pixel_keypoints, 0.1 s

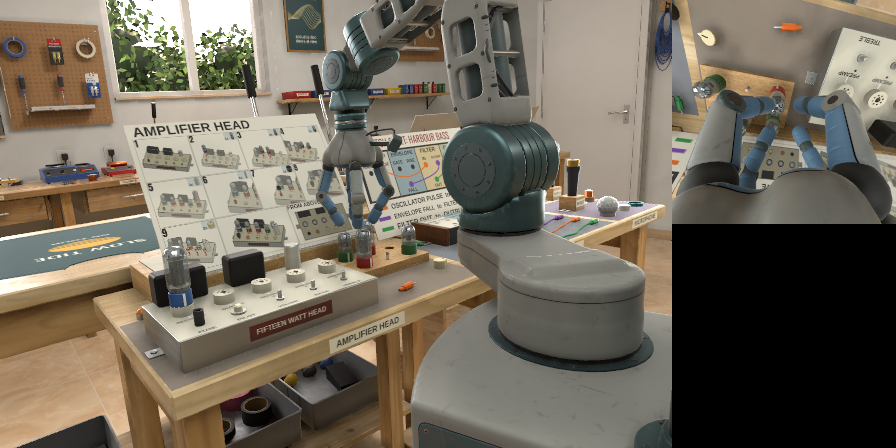R 38 -15 915, 6 98 21, -100 7 -3, 42, tips 0 -30 158, 31 0 158, 0 31 158, -30 0 157. Base. Camera 306, -7 -97 -22

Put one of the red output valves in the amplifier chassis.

R520402511539495512509498512i499500500m500500500r500500500 B500500500
